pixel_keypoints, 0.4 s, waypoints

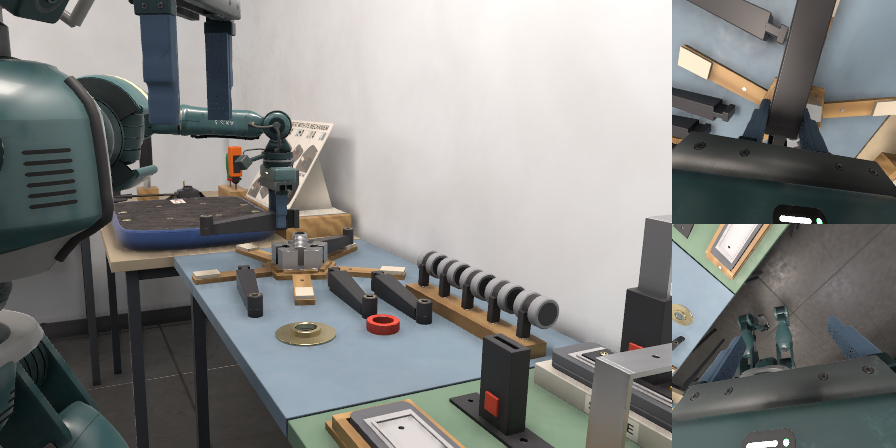R -113 -94 488, -1 98 20, -14 20 -97, 110. L -129 -7 1342, -2 98 19, -40 -18 90, 37. Base. Camera 391, 1 -98 -20

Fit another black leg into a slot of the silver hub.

R353111499 L432435527431511515433514540 B500500500
